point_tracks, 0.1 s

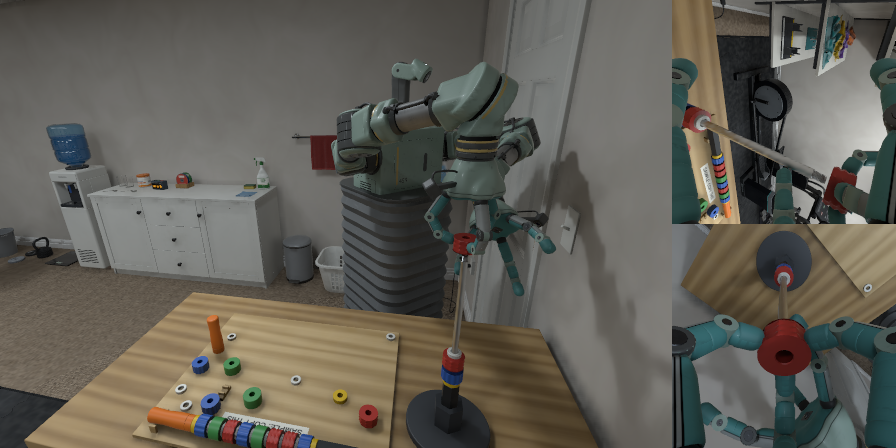R 221 37 574, 4 94 35, 0 -35 94, 35, tips 0 -26 132, 22 13 132, -21 14 132. L 305 81 602, -8 77 -63, 42 -55 -72, 142, tips 0 82 147, 71 -41 147, -71 -41 147. Base. Camera 671, -4 -93 -35
0: (472.5, 175.5, 0.532)
1: (471.2, 252.0, 0.548)
2: (459.5, 238.6, 0.600)
3: (0.000, -0.026, 0.132)
4: (0.022, 0.013, 0.132)
5: (-0.021, 0.014, 0.132)
10: (491.7, 216.9, 0.677)
11: (545.9, 245.6, 0.543)
12: (473.5, 286.8, 0.660)
13: (0.000, 0.082, 0.147)
14: (0.071, -0.041, 0.147)
15: (-0.071, -0.041, 0.147)
base: (0.000, 0.000, 0.000)

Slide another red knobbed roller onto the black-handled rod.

0: (472.3, 184.6, 0.536)
1: (469.4, 258.3, 0.559)
2: (460.8, 248.0, 0.597)
3: (0.000, -0.020, 0.128)
4: (0.014, 0.008, 0.128)
5: (-0.014, 0.010, 0.128)
10: (492.7, 216.7, 0.677)
11: (547.2, 245.3, 0.543)
12: (474.6, 286.6, 0.660)
